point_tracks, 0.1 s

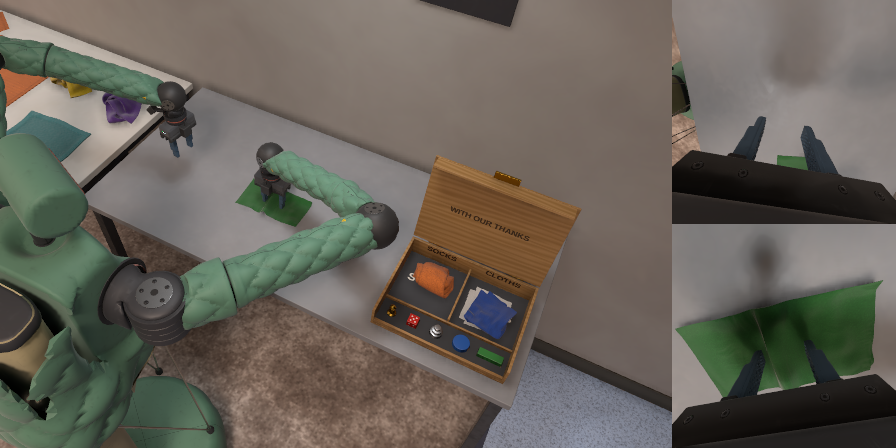R -210 -77 1912, -4 63 78, 89 38 -26, 55. L -498 -247 1843, -4 63 77, 57 -62 54, 50. Base. Camera 2258, 4 -63 -78
0: (270.9, 175.5, 1.819)
1: (263.1, 196.1, 1.922)
2: (282.3, 204.4, 1.902)
10: (175.4, 118.6, 1.751)
11: (189.6, 141.3, 1.862)
12: (174.2, 153.2, 1.825)
base: (0.000, 0.000, 0.000)

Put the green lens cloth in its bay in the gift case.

0: (271.1, 176.2, 1.822)
1: (262.5, 196.4, 1.925)
2: (283.1, 205.4, 1.904)
10: (175.4, 118.6, 1.751)
11: (189.6, 141.3, 1.862)
12: (174.3, 153.1, 1.825)
